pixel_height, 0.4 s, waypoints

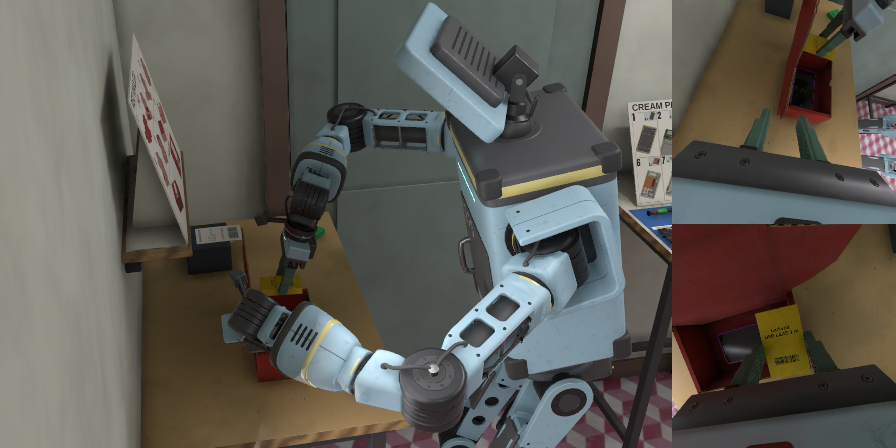R -115 970 1440, -30 95 -3, -13 -1 99, 54. L -148 904 1171, -10 70 71, 98 -4 18, 36. Base. Camera 1089, 0 50 87, 100 0 0

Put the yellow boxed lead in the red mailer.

R287317105500496500498 L254331184 B500500500
